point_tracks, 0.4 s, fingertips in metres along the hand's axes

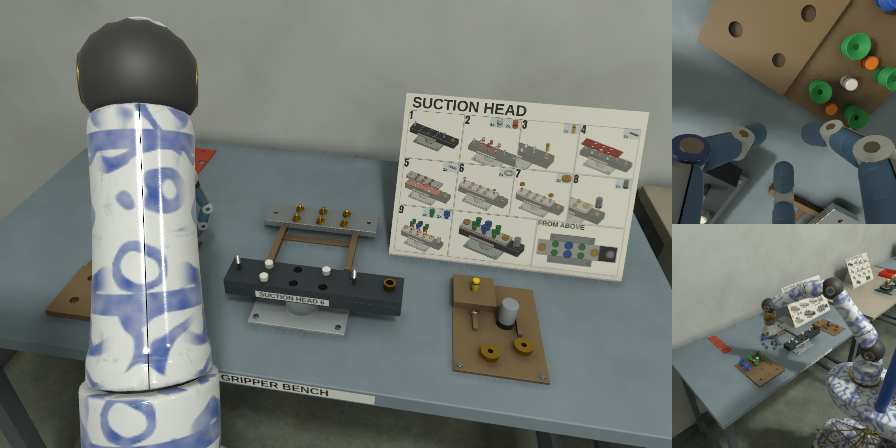R -264 17 886, -1 81 58, 9 -58 81, 33, tips 0 -25 147, 21 13 147, -22 12 147. Base. Camera 1494, 1 -81 -59
0: (165.0, 170.9, 0.816)
1: (172.4, 242.7, 0.865)
2: (182.9, 223.7, 0.908)
3 thumb: (0.000, -0.025, 0.147)
4 index: (0.021, 0.013, 0.147)
5 middle: (-0.022, 0.012, 0.147)
base: (0.000, 0.000, 0.000)

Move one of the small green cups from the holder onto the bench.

0: (146.1, 181.8, 0.851)
1: (154.2, 250.0, 0.901)
2: (164.7, 231.4, 0.943)
4 index: (0.021, 0.012, 0.147)
